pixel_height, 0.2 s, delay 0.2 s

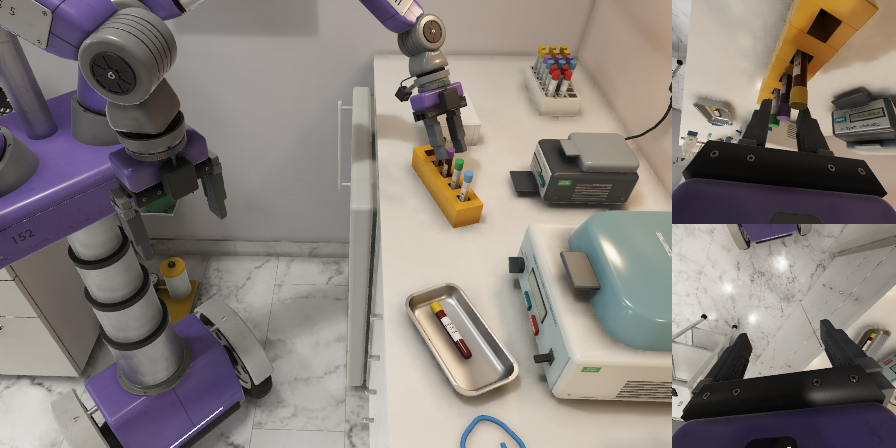R -195 445 459, 0 100 0, 73 0 68, 94. L 223 605 837, 29 82 -50, 86 0 51, 37. Camera 714, 0 69 72, 100 1 0

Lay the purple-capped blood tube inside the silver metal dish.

R180225270 L449152104500499500487
